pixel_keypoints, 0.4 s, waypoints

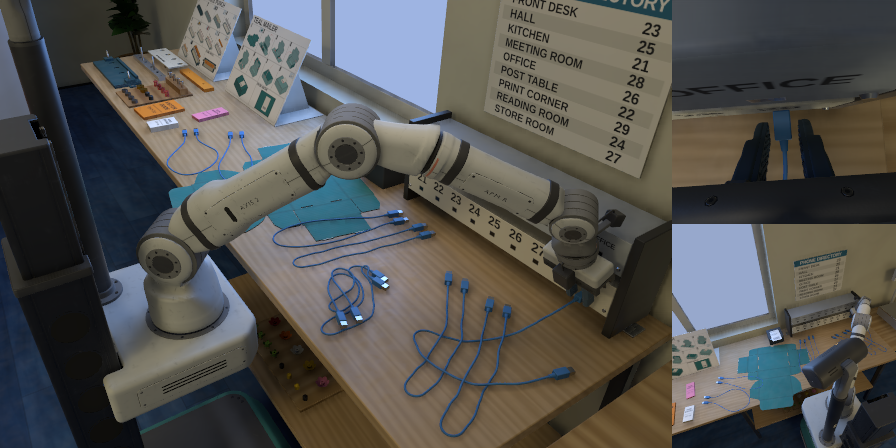R 453 130 1036, 34 64 69, 54 46 -70, 25. Base. Camera 745, 0 -84 -55

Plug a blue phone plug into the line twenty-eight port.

R733536486726586488746605488 B500500500
